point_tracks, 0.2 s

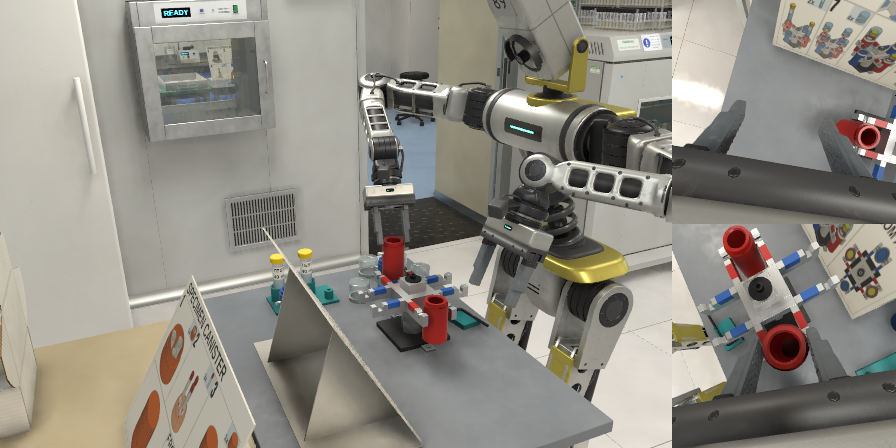R 128 34 1374, 9 98 -19, -99 7 -9, 48. L 266 109 1045, -34 92 16, -44 -31 84, 80. Base. Camera 722, -3 -93 -36
0: (386.7, 186.1, 1.397)
1: (407.3, 237.0, 1.377)
2: (377.2, 239.3, 1.371)
10: (520.3, 222.0, 1.025)
11: (473.7, 276.1, 1.087)
12: (512.7, 300.0, 1.003)
base: (0.000, 0.000, 0.000)

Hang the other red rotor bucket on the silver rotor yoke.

0: (386.7, 196.5, 1.406)
1: (405.0, 247.5, 1.386)
2: (379.5, 249.4, 1.381)
10: (520.3, 222.1, 1.025)
11: (473.7, 276.2, 1.087)
12: (512.7, 300.0, 1.003)
